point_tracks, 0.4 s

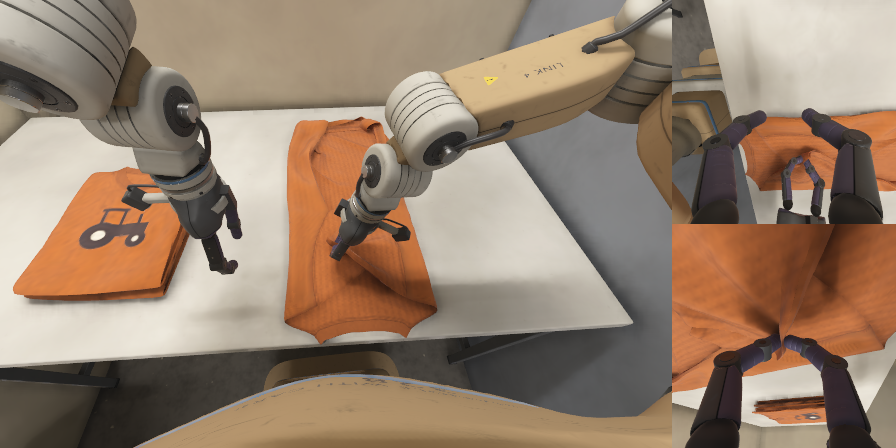R 4 43 512, -30 46 84, -34 77 -54, 0, tips 0 -9 144, 0 7 143. L -165 38 408, -1 58 82, -10 -81 57, 40, tips 0 29 146, 0 -28 146. Base. Head -6 54. Camera 1288, 0 -58 -82
0: (359.2, 215.5, 0.412)
1: (338.4, 240.3, 0.517)
2: (335.1, 248.4, 0.506)
3: (0.000, -0.009, 0.144)
4: (0.000, 0.007, 0.143)
10: (200.9, 197.3, 0.310)
11: (235.1, 230.9, 0.425)
12: (230.1, 263.1, 0.391)
13: (0.000, 0.029, 0.146)
14: (0.000, -0.028, 0.146)
base: (0.000, 0.000, 0.000)
head: (-0.101, 0.951)

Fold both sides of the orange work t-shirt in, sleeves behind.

0: (355.4, 218.9, 0.418)
1: (335.3, 242.5, 0.524)
2: (331.8, 250.4, 0.513)
3: (0.000, 0.019, 0.125)
4: (0.000, -0.032, 0.114)
10: (200.9, 197.2, 0.310)
11: (235.1, 230.9, 0.425)
12: (230.1, 263.0, 0.391)
head: (-0.101, 0.948)
